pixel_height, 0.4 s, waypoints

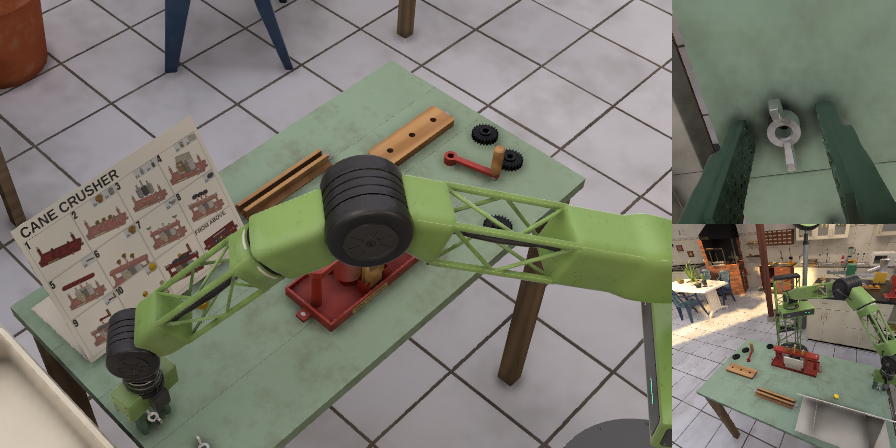R -319 1497 868, 0 100 0, 63 0 78, 43. Base. Camera 1499, 0 74 67, 100 -1 0

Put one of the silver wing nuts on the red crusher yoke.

R153419003500500500467 B500500500
